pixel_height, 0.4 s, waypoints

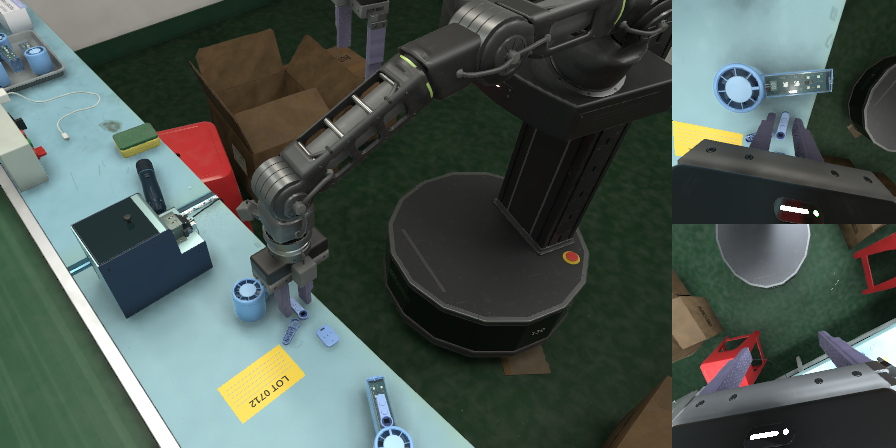R 38 468 810, 0 100 0, 38 0 -92, 110. L -67 729 484, 0 100 0, 77 0 64, 30. Camera 746, 0 74 67, 100 0 0

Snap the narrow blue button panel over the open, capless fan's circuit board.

R357056279500500500500 L294301017500501500470
